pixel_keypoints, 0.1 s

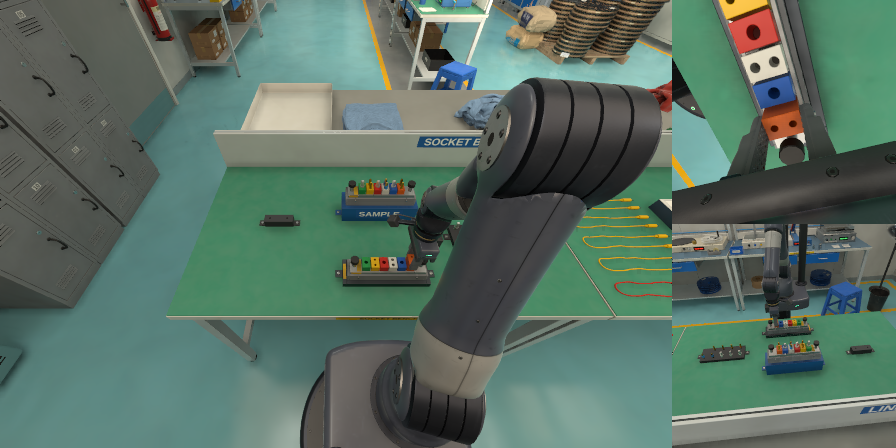R 217 102 722, -5 66 75, 0 -75 66, 33. Base. Head 0 52. Camera 713, 0 -62 -78

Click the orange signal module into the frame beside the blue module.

R585516498575558518573548487 B500500500
